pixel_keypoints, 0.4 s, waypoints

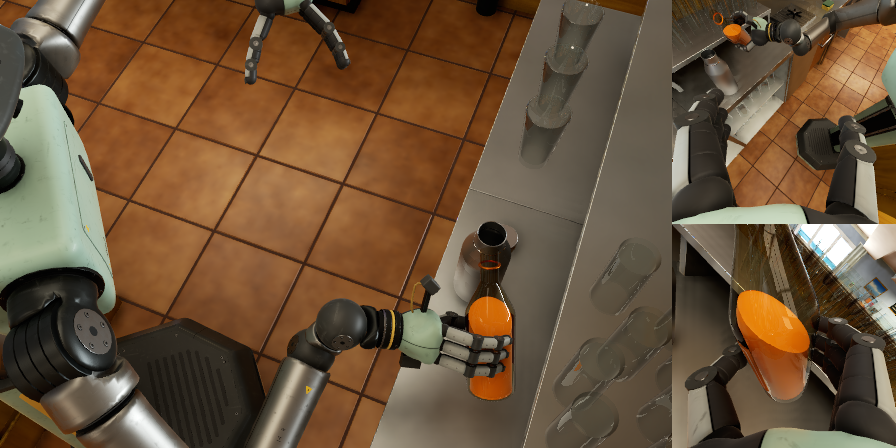R 236 180 1093, 98 13 16, 11 32 -94, 67, tips 0 -47 145, 23 38 146, 0 38 147, -23 38 147. L -63 -252 1131, 18 98 12, -98 19 -8, 126, tips 0 76 145, 23 -74 147, 0 -74 147, -23 -74 147. Camera 2117, -3 -50 -87

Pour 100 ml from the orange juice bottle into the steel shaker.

R580639508650655490661668498t500526496i500488498m500489499r500489499 L445151500414275500503251500
